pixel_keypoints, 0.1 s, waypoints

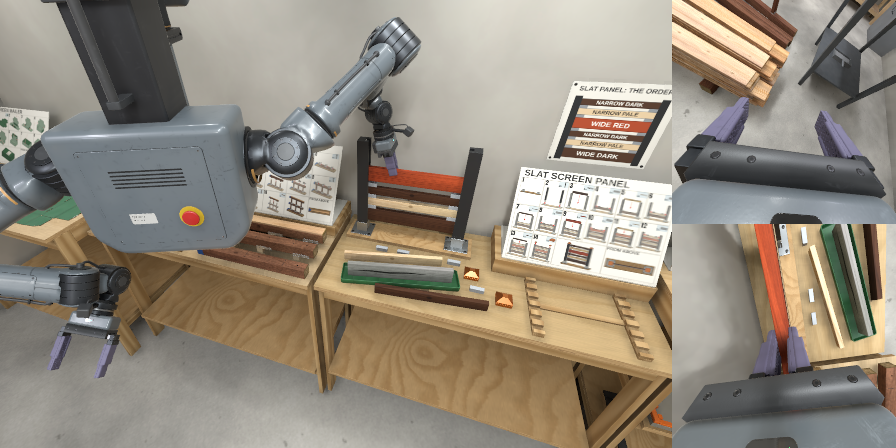R 201 -187 1191, 31 83 47, -34 56 -76, 15. L -598 334 789, -17 94 -29, -98 -19 -4, 94. Base. Camera 840, -4 -81 -58

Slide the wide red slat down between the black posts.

R548374503557417509554427497 L262634499218706500268719500 B501500500
